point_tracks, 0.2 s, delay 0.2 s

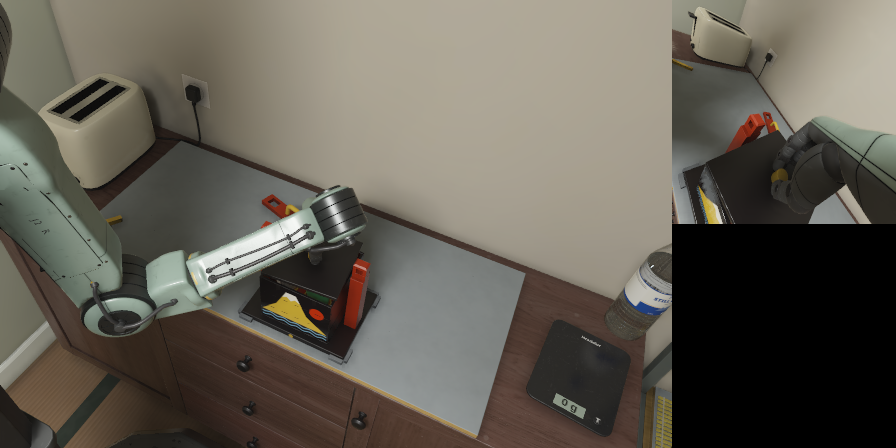R -42 51 1047, -7 68 73, -7 -74 67, 11, tips 19 39 148, 31 69 149, 8 69 149, -14 52 68. Base. Camera 1798, 7 -69 -72
0: (316.6, 206.1, 0.959)
1: (314.0, 255.5, 1.036)
2: (313.2, 243.3, 1.057)
3: (0.019, 0.039, 0.148)
4: (0.031, 0.069, 0.149)
5: (0.008, 0.069, 0.149)
6: (-0.014, 0.052, 0.068)
base: (0.000, 0.000, 0.000)

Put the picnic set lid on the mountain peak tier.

0: (315.8, 208.5, 0.962)
1: (313.3, 255.5, 1.043)
2: (312.8, 247.4, 1.057)
3: (0.022, 0.059, 0.141)
4: (0.029, 0.058, 0.145)
5: (0.007, 0.060, 0.145)
